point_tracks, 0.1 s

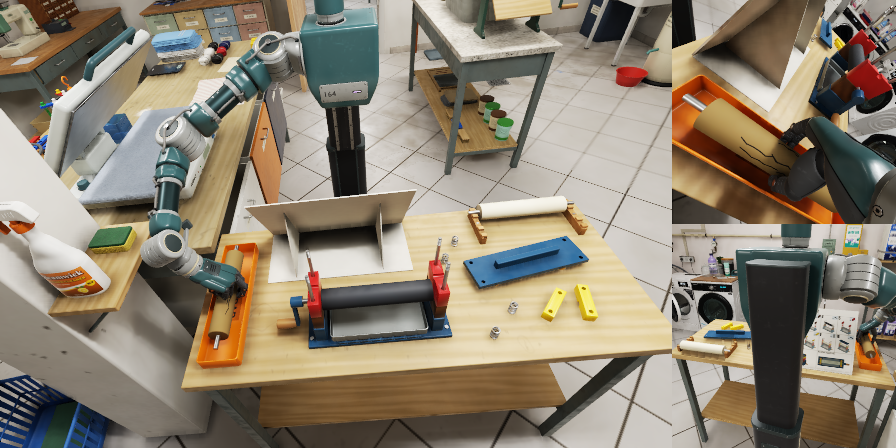R -293 182 928, -5 70 71, 100 0 7, 43, tips 16 18 124, 24 76 126, 7 77 125, -10 43 56, -22 41 51. Base. Camera 1630, -10 -70 -71
0: (217.7, 262.8, 0.843)
1: (214.2, 290.7, 0.926)
2: (238.2, 290.4, 0.930)
3: (0.016, 0.018, 0.124)
4: (0.024, 0.076, 0.126)
5: (0.007, 0.077, 0.125)
6: (-0.010, 0.043, 0.056)
7: (-0.022, 0.041, 0.051)
base: (0.000, 0.000, 0.000)

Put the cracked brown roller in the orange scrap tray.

0: (220.3, 266.6, 0.856)
1: (219.5, 293.7, 0.940)
2: (237.5, 293.5, 0.943)
3: (0.018, 0.047, 0.116)
4: (0.022, 0.061, 0.122)
5: (0.006, 0.062, 0.121)
6: (-0.010, 0.044, 0.056)
7: (-0.021, 0.041, 0.051)
